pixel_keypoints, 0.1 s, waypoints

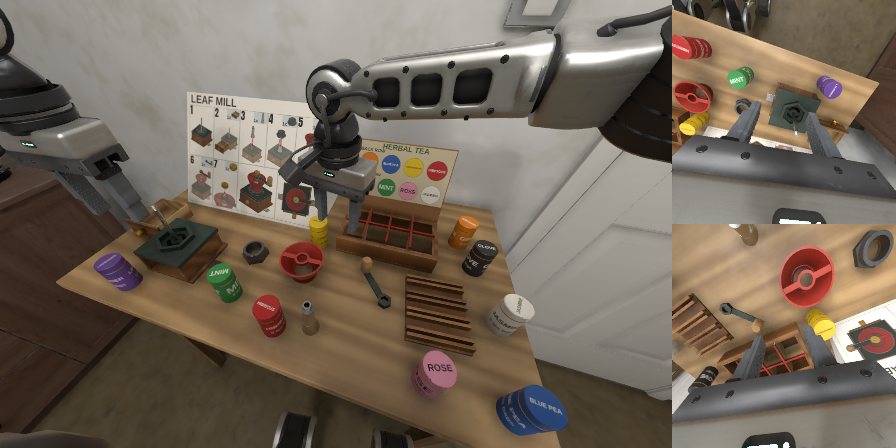R 3 -10 417, 1 73 69, -86 -34 37, 54. L -319 -22 327, 1 73 68, -97 -16 18, 62. Base. Head 9 43. Camera 416, 0 -73 -68

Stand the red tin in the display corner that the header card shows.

R450436299478551323447516357 L193414667242506624279518632 B500500500 E505497
